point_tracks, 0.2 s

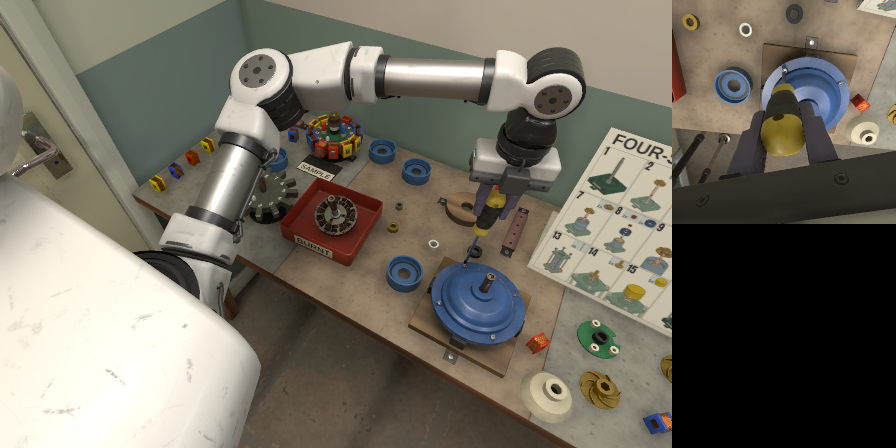R 255 -25 623, 0 63 77, 98 16 -13, 30. Base. Camera 1499, -1 -63 -77
0: (517.5, 151.1, 0.530)
1: (474.6, 205.6, 0.627)
2: (505.8, 210.4, 0.620)
base: (0.000, 0.000, 0.000)

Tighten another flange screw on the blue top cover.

0: (517.1, 154.2, 0.534)
1: (478.2, 211.3, 0.625)
2: (501.7, 209.5, 0.628)
